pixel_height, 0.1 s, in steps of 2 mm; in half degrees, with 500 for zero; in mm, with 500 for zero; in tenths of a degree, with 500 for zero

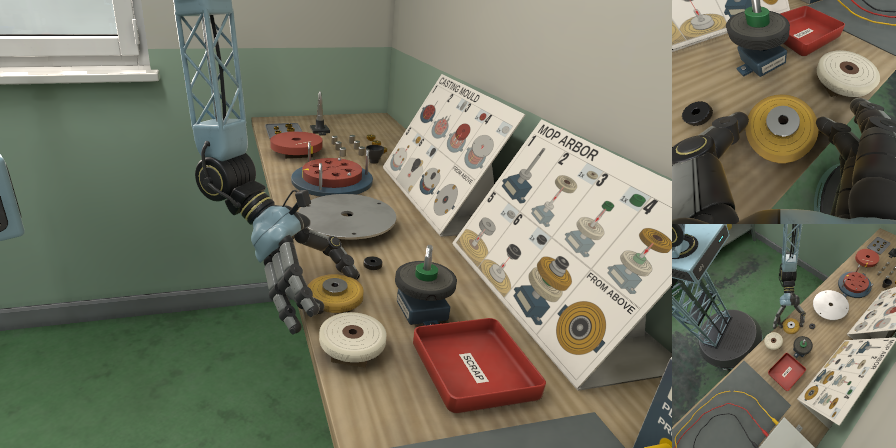R 2 502 745, 70 57 -42, -52 0 -86, 92, tips 0 -61 176, 30 95 176, 0 54 178, -30 95 177. Base. Camera 1372, 1 45 89, 100 -2 0

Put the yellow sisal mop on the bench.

R330285435500500500497t500500500i500500500m500501501r500500500 B500500500
